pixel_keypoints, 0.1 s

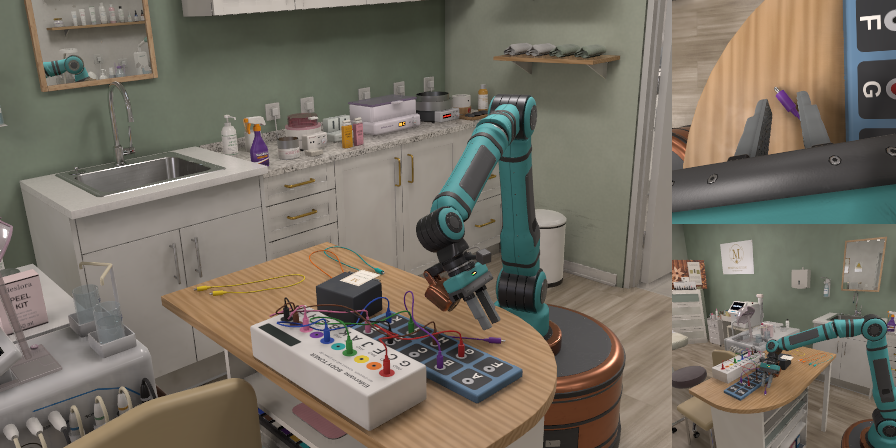R 333 209 1483, 47 88 -8, -65 28 -70, 28. Base. Camera 740, -6 -95 -32

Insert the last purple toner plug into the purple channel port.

R623593506657658504647670504 B500500500
